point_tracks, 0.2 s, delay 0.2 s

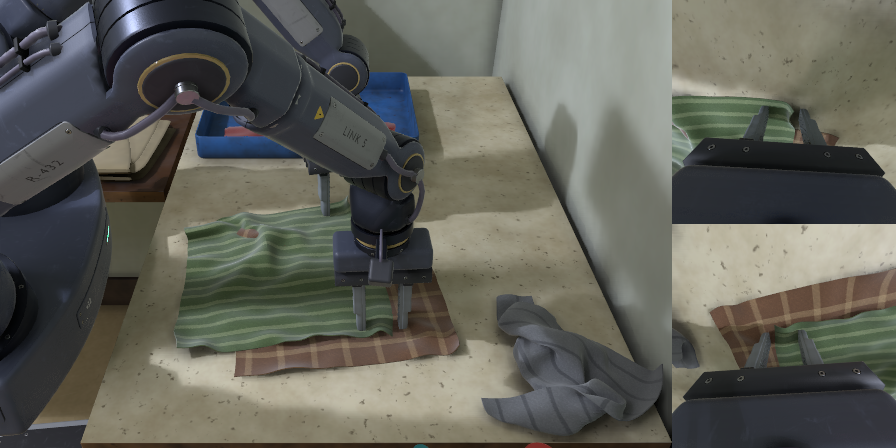R 57 116 854, 4 81 59, -100 4 1, 40. L 11 -30 1057, 0 81 59, 97 -14 19, 44. Base. Camera 611, 0 -81 -59
0: (381.0, 239.3, 0.784)
1: (405.1, 315.7, 0.854)
2: (356.6, 317.7, 0.854)
10: (342.3, 133.5, 0.986)
11: (362.1, 200.3, 1.063)
12: (321.6, 205.8, 1.051)
base: (0.000, 0.000, 0.000)

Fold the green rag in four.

0: (381.6, 241.2, 0.785)
1: (402.8, 317.4, 0.855)
2: (360.0, 319.2, 0.856)
10: (342.1, 135.1, 0.988)
11: (359.7, 202.0, 1.064)
12: (323.7, 206.9, 1.053)
